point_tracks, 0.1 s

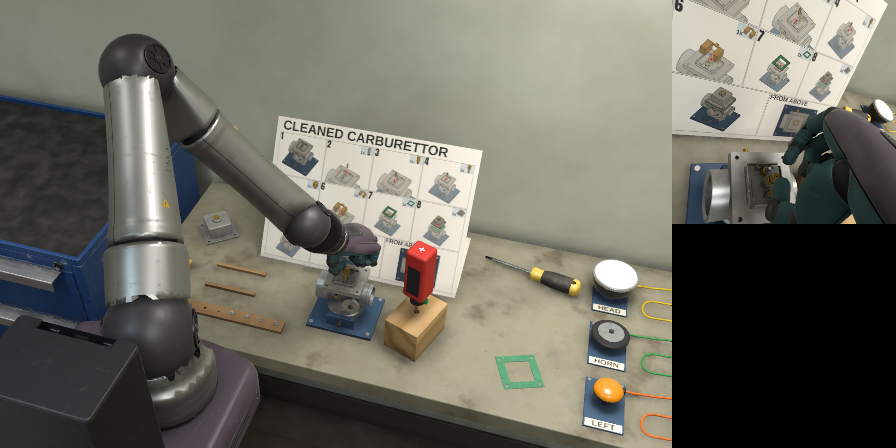R 24 79 1392, -1 69 72, 74 -48 47, 6, tips 17 32 105, 18 62 108, 6 44 72, -10 40 63, -21 39 57. Base. Camera 1097, 0 -76 -65
0: (349.9, 221.0, 1.305)
1: (342.9, 269.2, 1.385)
2: (353.2, 262.0, 1.398)
3: (0.017, 0.032, 0.105)
4: (0.018, 0.062, 0.108)
5: (0.006, 0.044, 0.072)
6: (-0.010, 0.040, 0.063)
7: (-0.021, 0.039, 0.057)
base: (0.000, 0.000, 0.000)

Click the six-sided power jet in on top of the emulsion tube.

0: (350.5, 214.9, 1.295)
1: (343.3, 263.9, 1.376)
2: (353.8, 256.7, 1.388)
3: (0.018, 0.032, 0.105)
4: (0.018, 0.063, 0.107)
5: (0.006, 0.044, 0.074)
6: (-0.010, 0.040, 0.065)
7: (-0.021, 0.039, 0.059)
